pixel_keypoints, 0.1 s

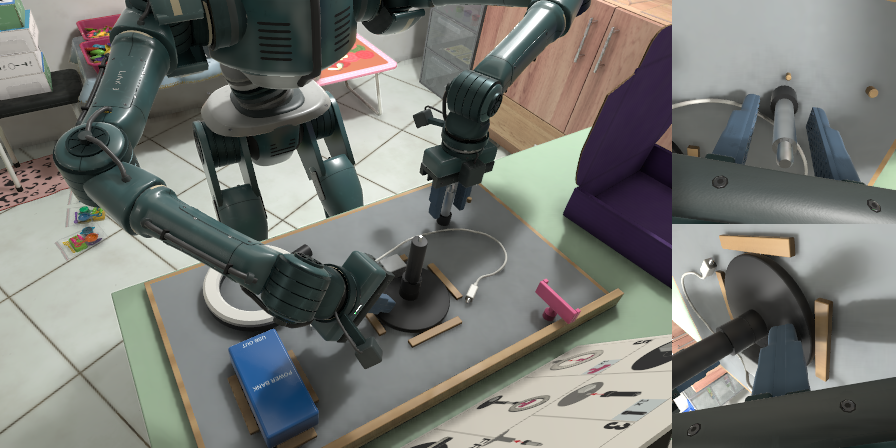R 69 114 696, 54 21 81, -57 81 17, 0. L 191 -31 834, -2 72 69, 90 -29 33, 41. Base. Camera 598, 3 -72 -69

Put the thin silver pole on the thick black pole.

R501611512548614512540629512 L624386499624465499595480499 B500500500
